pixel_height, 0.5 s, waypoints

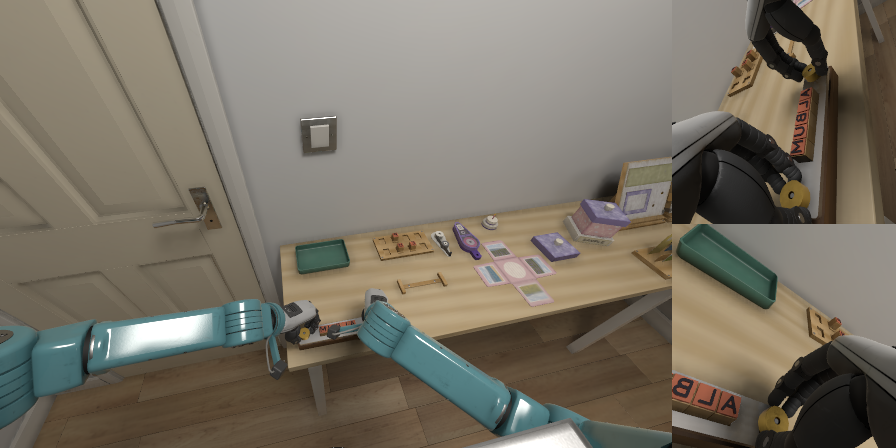R 84 622 298, 0 100 1, 19 -1 98, 23, tips 15 29 124, 24 66 125, 6 67 125. L -76 623 266, 0 100 -1, -66 -1 -75, 22, tips 15 -29 124, 24 -65 126, 6 -67 125. Base. Head -11 44. Camera 668, 0 70 71, 100 0 0

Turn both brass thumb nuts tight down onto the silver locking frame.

R369319046499386500510t500494500i500505500m500503500 L303331046501389500511t500507500i499494499m500496500 B500501500 E500500
